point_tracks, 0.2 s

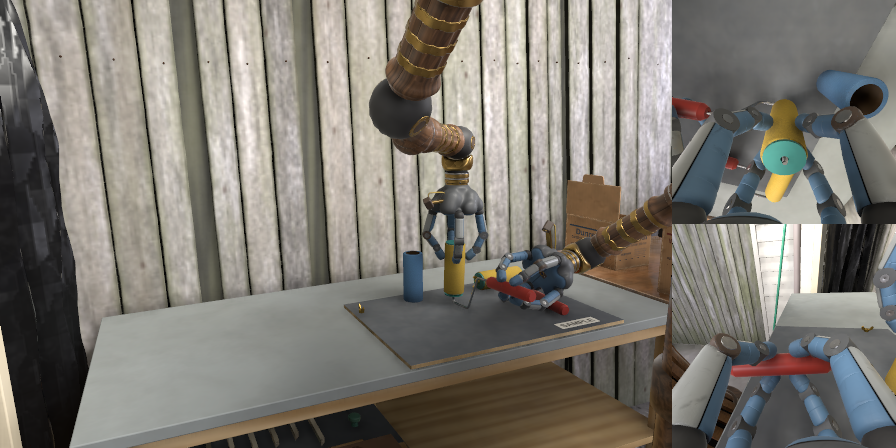R 399 146 1166, -86 25 -44, -22 60 77, 33, tips 0 -26 177, 26 -3 177, -2 26 177, -26 5 177. L 306 75 1310, 2 98 20, -100 0 9, 48, tips 0 33 179, 33 0 179, 0 -34 179, -34 0 179. Base. Camera 491, -4 -98 -20
0: (544.1, 271.2, 1.219)
1: (514.4, 280.7, 1.146)
2: (503.4, 292.4, 1.186)
3: (0.000, -0.026, 0.177)
4: (0.026, -0.003, 0.177)
5: (-0.002, 0.026, 0.177)
6: (-0.026, 0.005, 0.177)
10: (455.0, 206.3, 1.286)
11: (440.4, 252.2, 1.313)
12: (467.1, 252.3, 1.307)
13: (0.000, 0.033, 0.179)
14: (0.033, 0.000, 0.179)
15: (0.000, -0.034, 0.179)
16: (-0.034, 0.000, 0.179)
base: (0.000, 0.000, 0.000)

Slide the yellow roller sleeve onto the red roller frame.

0: (544.1, 271.2, 1.219)
1: (512.7, 282.4, 1.151)
2: (504.8, 290.8, 1.180)
3: (-0.003, -0.009, 0.168)
4: (0.004, 0.014, 0.164)
5: (0.015, 0.003, 0.163)
6: (-0.001, -0.015, 0.162)
10: (455.1, 207.6, 1.287)
11: (439.9, 253.4, 1.314)
12: (467.9, 253.5, 1.307)
13: (0.000, 0.036, 0.179)
14: (0.035, 0.000, 0.179)
15: (0.000, -0.036, 0.179)
16: (-0.037, 0.000, 0.179)
